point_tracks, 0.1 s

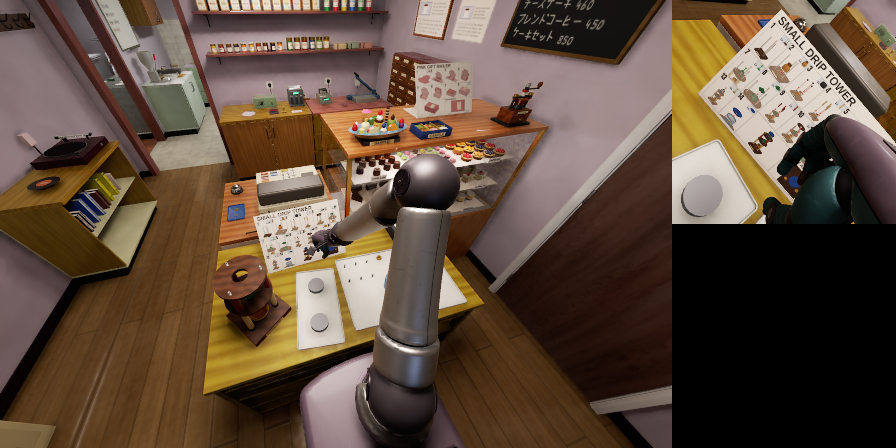R -58 113 883, -1 70 72, -60 -58 55, 13, tips 16 27 123, 16 67 124, 6 43 74, -10 40 65, -21 39 59. Base. Camera 978, 0 -72 -70
0: (319.0, 231.2, 0.797)
1: (322.6, 254.4, 0.874)
2: (317.9, 249.0, 0.892)
3: (0.016, 0.027, 0.123)
4: (0.016, 0.067, 0.124)
5: (0.006, 0.043, 0.074)
6: (-0.010, 0.040, 0.065)
7: (-0.021, 0.039, 0.059)
base: (0.000, 0.000, 0.000)

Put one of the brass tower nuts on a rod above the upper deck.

0: (332.3, 230.7, 0.840)
1: (335.2, 253.6, 0.914)
2: (330.8, 246.5, 0.939)
3: (0.015, 0.021, 0.124)
4: (0.015, 0.072, 0.125)
5: (0.006, 0.043, 0.075)
6: (-0.010, 0.040, 0.067)
7: (-0.022, 0.039, 0.060)
